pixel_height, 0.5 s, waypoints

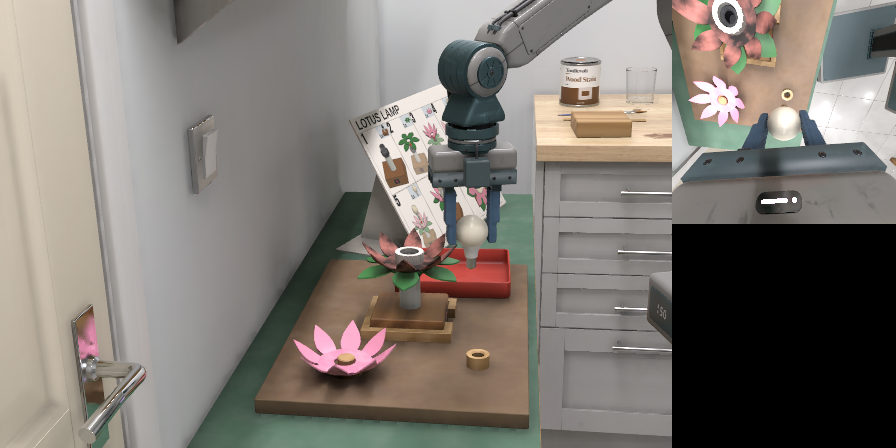R 167 421 1228, 0 100 0, 100 0 4, 43. Camera 634, -1 31 95, 100 4 0

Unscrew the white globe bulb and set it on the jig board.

R477286140500602500494
